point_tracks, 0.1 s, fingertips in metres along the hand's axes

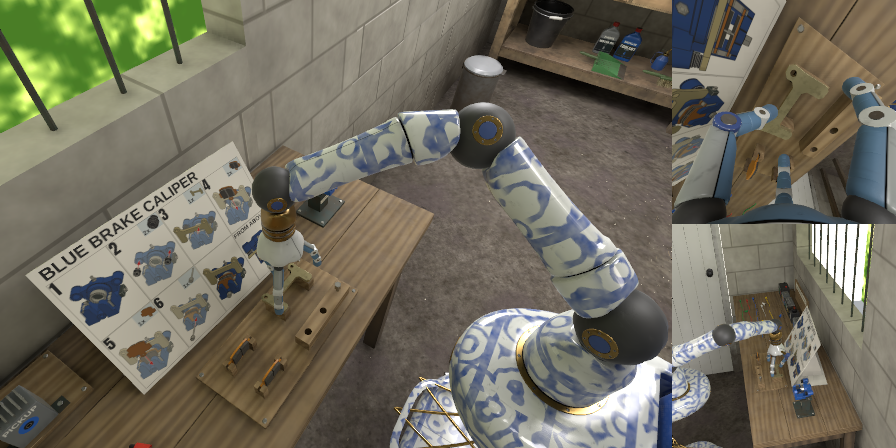R -110 107 825, -5 65 76, 85 43 -31, 99, tips 0 -17 147, 68 39 147, -67 39 147. Base. Camera 786, 5 -65 -76
0: (279.1, 238.9, 0.733)
1: (260.1, 261.3, 0.843)
2: (306.2, 287.7, 0.806)
3 thumb: (0.000, -0.017, 0.147)
4 index: (0.068, 0.039, 0.147)
5 middle: (-0.067, 0.039, 0.147)
base: (0.000, 0.000, 0.000)

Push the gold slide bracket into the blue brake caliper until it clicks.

0: (278.8, 241.0, 0.737)
1: (259.7, 262.8, 0.847)
2: (305.9, 289.5, 0.810)
5 middle: (-0.068, 0.039, 0.147)
